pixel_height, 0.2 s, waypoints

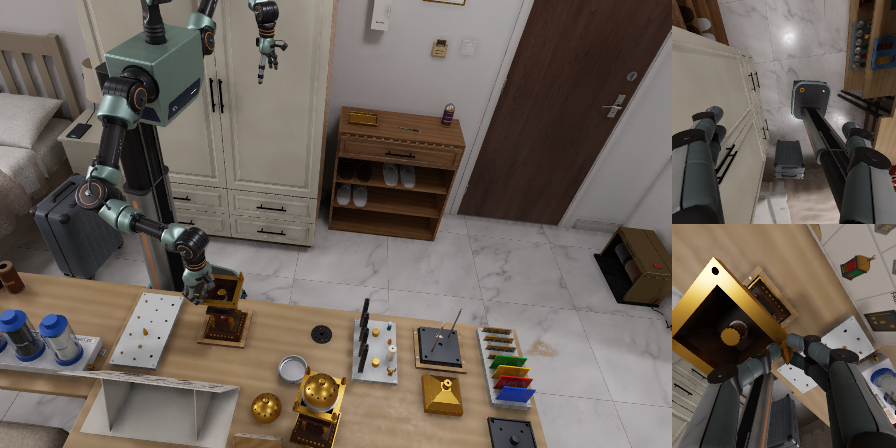R -318 1148 884, 0 100 0, -66 0 -75, 5, tips 0 -11 145, 12 11 146, -12 12 146. L -207 796 1754, 0 100 0, -24 0 -97, 126, tips 0 75 145, 12 -74 147, -12 -74 147. Base. Camera 1377, 6 67 74, 100 -9 0

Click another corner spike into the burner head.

R200295229500500500495t500505498i500496499m500496499 L266072581 B500500500
